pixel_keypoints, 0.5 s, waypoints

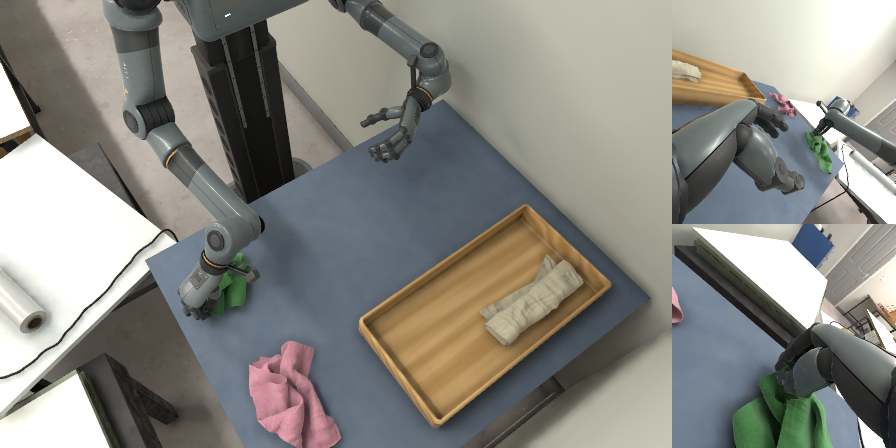R -289 192 1168, 1 51 86, -78 54 -32, 0, tips 17 45 121, 24 58 124, 6 58 123, -13 54 121. L 84 -208 1223, -91 35 20, -22 -84 49, 69, tips 17 -4 124, 27 -89 125, 6 -90 125, -16 -90 121. Base. Camera 1938, -1 -50 -87

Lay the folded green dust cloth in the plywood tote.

R369508356382560362376572355t503519491i499487495m500494498r500499500 L591357486539367485548406488t500500500i500501500m500501500r500501500 B500500500
